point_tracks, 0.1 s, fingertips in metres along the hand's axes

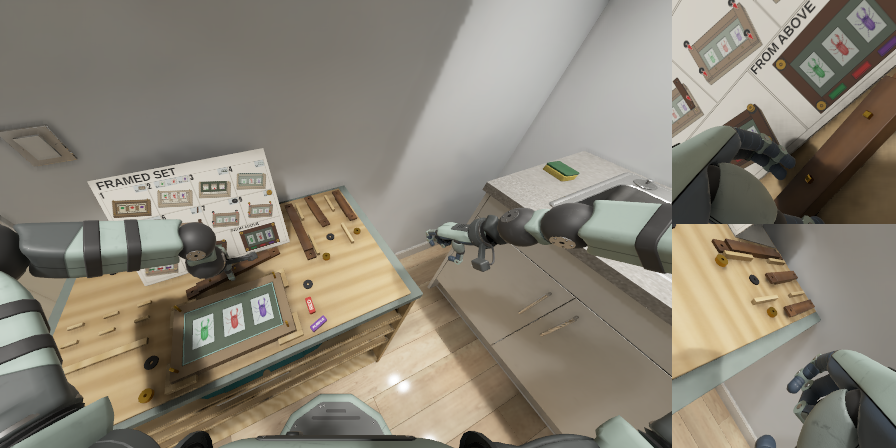R 272 75 584, 1 69 73, -57 -59 57, 28, tips 13 11 90, 13 67 91, 5 36 63, -8 34 56. L -310 132 649, 1 68 73, 57 60 -56, 45, tips 13 -9 105, 20 -67 105, 5 -66 105, -9 -34 55. Base. Head 0 47. Camera 1449, 0 -68 -73
0: (457.0, 219.5, 0.497)
1: (447.1, 257.9, 0.571)
2: (431.6, 245.6, 0.598)
3 thumb: (0.013, 0.011, 0.090)
4 index: (0.013, 0.067, 0.091)
5 middle: (0.005, 0.036, 0.063)
6 ring: (-0.008, 0.034, 0.056)
10: (210.8, 243.3, 0.560)
11: (231.4, 276.9, 0.630)
12: (224.8, 260.8, 0.667)
13 thumb: (0.013, -0.009, 0.105)
14 index: (0.020, -0.067, 0.105)
15 middle: (0.005, -0.066, 0.105)
16 ring: (-0.009, -0.034, 0.055)
base: (0.000, 0.000, 0.000)
head: (0.000, 0.819)

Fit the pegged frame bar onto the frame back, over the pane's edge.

0: (457.1, 219.5, 0.497)
1: (447.0, 257.9, 0.571)
2: (431.7, 245.7, 0.598)
3 thumb: (0.012, 0.011, 0.090)
4 index: (0.013, 0.068, 0.091)
10: (212.7, 246.0, 0.569)
11: (232.8, 278.7, 0.639)
12: (226.3, 263.1, 0.675)
13 thumb: (0.013, -0.010, 0.105)
14 index: (0.020, -0.066, 0.105)
